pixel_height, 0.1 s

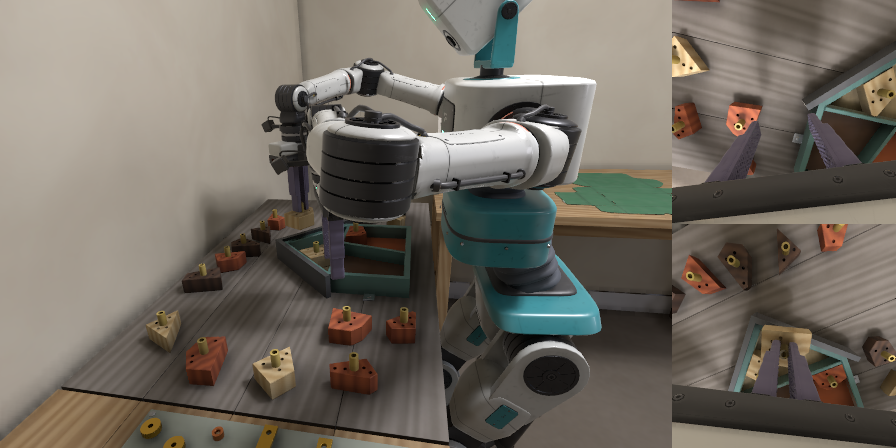R -104 318 901, 0 100 0, 69 0 72, 13. L -19 343 641, 0 100 1, -17 -1 99, 72. Base. Camera 452, -2 38 92, 100 4 0

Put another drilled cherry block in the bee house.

R302211127500527500487 L339272105499506500500 B500500500
